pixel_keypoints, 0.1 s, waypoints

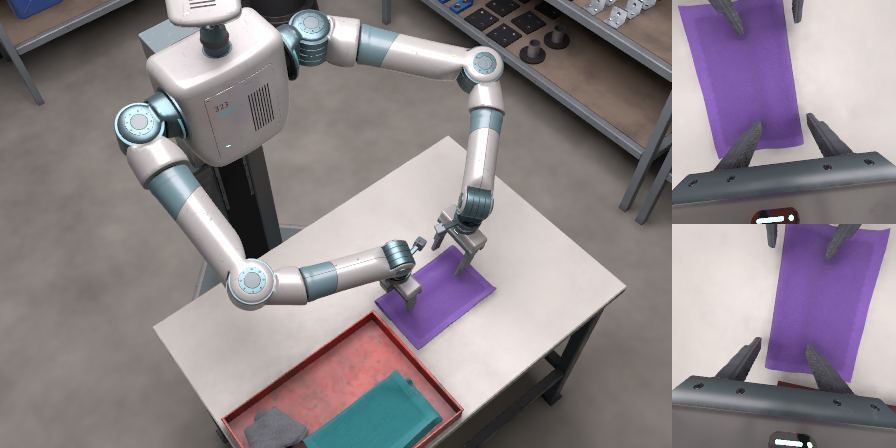R 162 183 1872, 9 40 91, 62 69 -37, 83. L 301 93 1926, -13 55 82, -60 -71 38, 83. Base. Camera 1690, -6 -57 -82

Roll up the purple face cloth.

R559586512548589511573630511 L620521512596536511621578510 B500501500
